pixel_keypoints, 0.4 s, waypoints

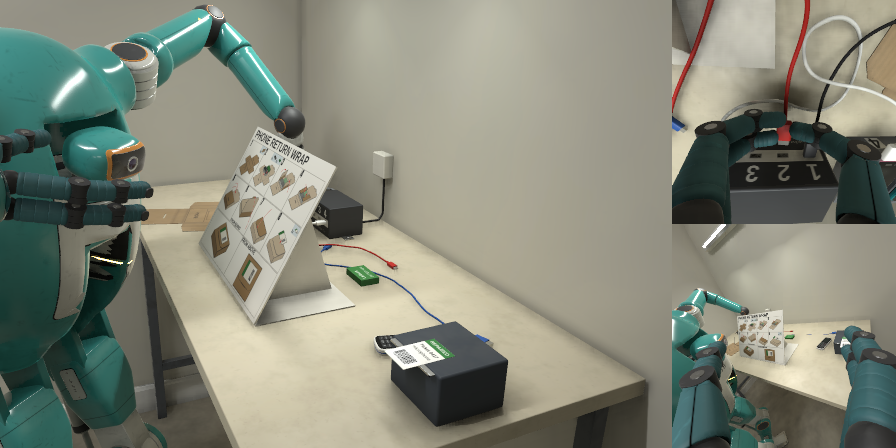R -238 -51 562, 53 -18 83, 79 44 -42, 126, tips 0 -75 146, 12 74 147, -12 74 147. L -98 -19 1473, 3 91 41, -41 -36 84, 6, tips 0 14 129, 12 -6 129, -12 -13 131. Base. Camera 497, 1 -95 -32

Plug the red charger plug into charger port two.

R125440500 L460417505463484502466488506t500493496i500504498m500507496 B500500500
